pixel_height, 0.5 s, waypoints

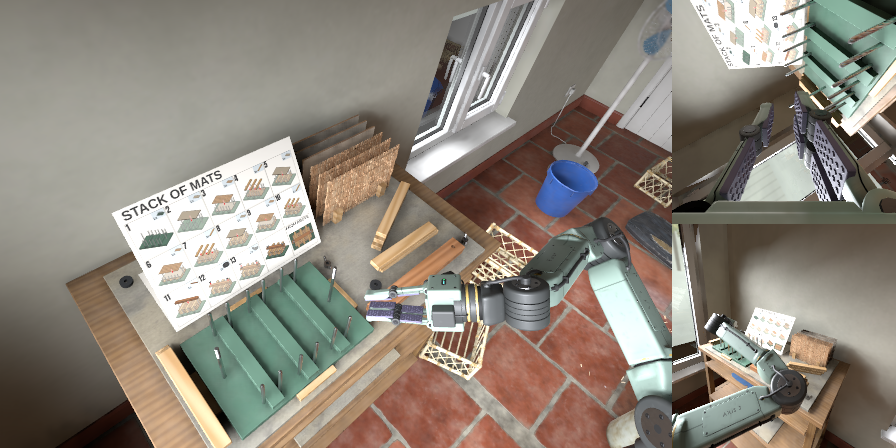R 142 634 364, -91 38 15, 28 85 -43, 22. Base. Camera 891, 8 76 65, 99 -11 0

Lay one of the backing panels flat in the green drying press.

R378263265551459530500 B502500499
